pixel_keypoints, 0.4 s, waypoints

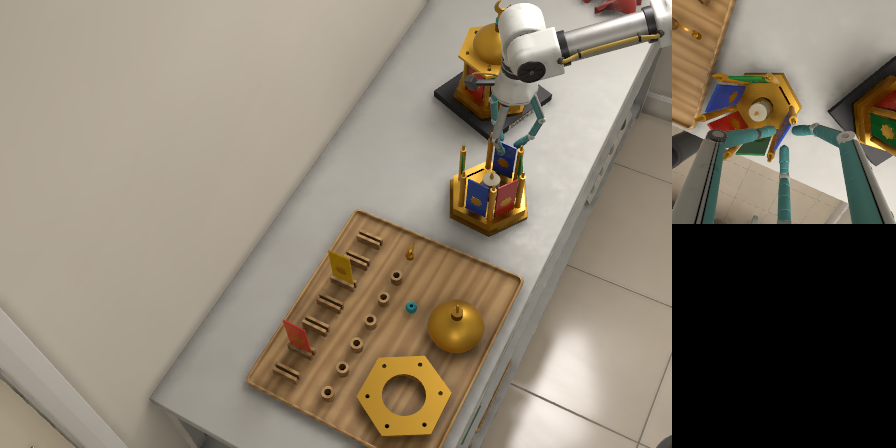R 345 -162 1637, 7 59 81, 56 -69 45, 28, tips 0 -20 199, 17 10 200, -17 10 199. Base. Camera 2274, -8 -55 -83

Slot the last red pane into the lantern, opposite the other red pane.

R666297460654376462667351464i500500500m500500500 B500500500
